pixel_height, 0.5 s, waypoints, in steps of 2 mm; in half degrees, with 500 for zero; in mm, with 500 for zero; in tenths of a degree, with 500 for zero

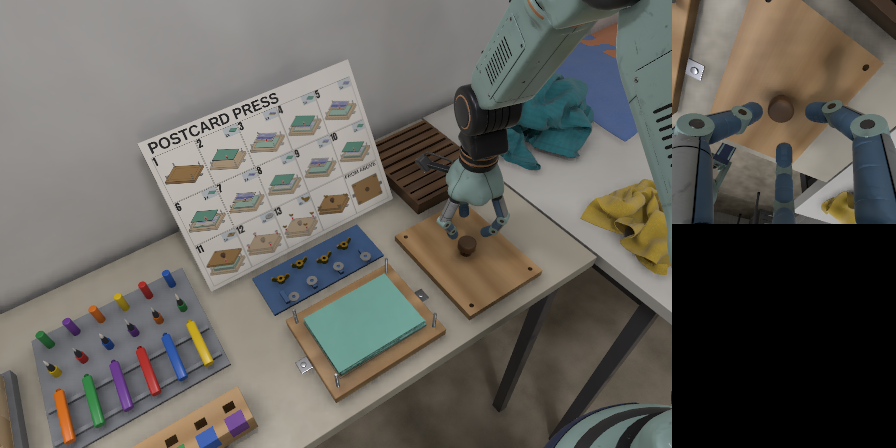R 181 690 596, 0 100 -1, 85 0 52, 47, tips 0 -32 146, 27 16 146, -27 16 146. Base. Camera 1559, -6 75 66, 100 8 0

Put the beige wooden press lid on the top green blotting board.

R466241413500500500501t500500500i500500500m500500500 B500500500
